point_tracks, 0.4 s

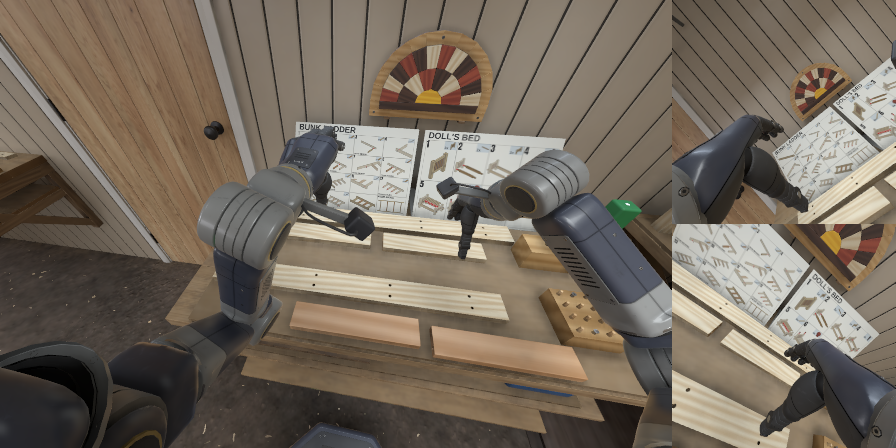R 269 20 540, 0 72 69, 18 -68 71, 96, tips 15 -12 123, 21 106 124, 4 106 125, -13 107 122, -28 104 102. L -10 -88 442, 16 8 98, -24 97 -5, 96, tips 15 12 123, 21 -106 124, 4 -106 125, -13 -107 122, -28 -104 102. Base. Head 10 44. Camera 1418, 0 -72 -69
0: (478.9, 187.2, 0.457)
1: (461.6, 251.9, 0.498)
2: (452.5, 214.7, 0.581)
3: (0.015, -0.012, 0.123)
4: (0.021, 0.106, 0.124)
5: (0.004, 0.106, 0.125)
6: (-0.013, 0.107, 0.122)
7: (-0.028, 0.104, 0.102)
10: (313.1, 149.2, 0.324)
11: (321.6, 205.4, 0.439)
12: (336.9, 143.8, 0.444)
13: (0.015, 0.012, 0.123)
14: (0.021, -0.106, 0.124)
15: (0.004, -0.106, 0.125)
16: (-0.013, -0.107, 0.122)
17: (-0.028, -0.104, 0.102)
base: (0.000, 0.000, 0.000)
head: (0.181, 0.763)

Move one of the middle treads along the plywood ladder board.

0: (478.9, 187.1, 0.457)
1: (461.6, 251.9, 0.499)
2: (452.4, 214.7, 0.581)
10: (328.3, 171.7, 0.368)
11: (330.7, 226.8, 0.471)
12: (346.1, 172.8, 0.495)
